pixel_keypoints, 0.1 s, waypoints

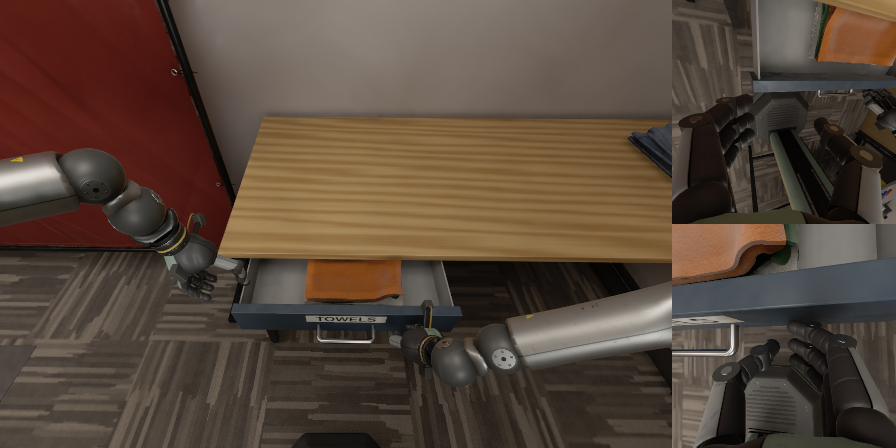R 169 279 738, -14 18 97, 99 7 13, 9, tips 0 -14 145, 23 13 147, 0 12 147, -23 12 147. L -235 125 631, 32 62 71, 95 -20 -25, 70, tips 0 45 145, 23 -43 147, 0 -43 147, -23 -43 147. Base. Head 0 49. Camera 1442, 0 -66 -75

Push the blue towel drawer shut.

R587673514559658512573658513t500500500i500500500m500500500r500500500 L351539501408581500370591502t500500500i500500500m500500500r500500500 B499501500 E500501
